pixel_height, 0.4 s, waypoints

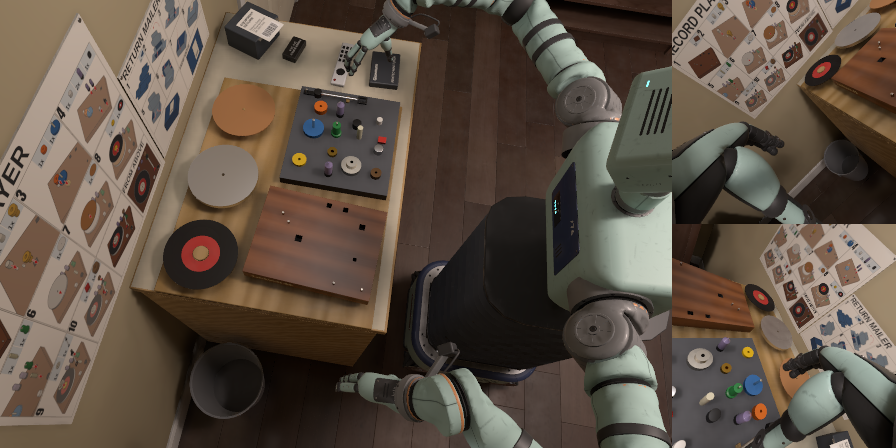R 115 832 746, 1 100 0, -93 1 -36, 81, tips 13 -10 103, 20 89 104, 6 90 105. L 97 840 49, 1 100 0, 99 -1 -16, 81, tips 13 10 103, 18 -89 104, 3 -90 105. Base. Camera 1095, 4 92 39, 100 -4 0

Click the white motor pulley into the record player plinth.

R367082200500500501500t500500500i500500500m500500500 L368389192500500501500 B500500500
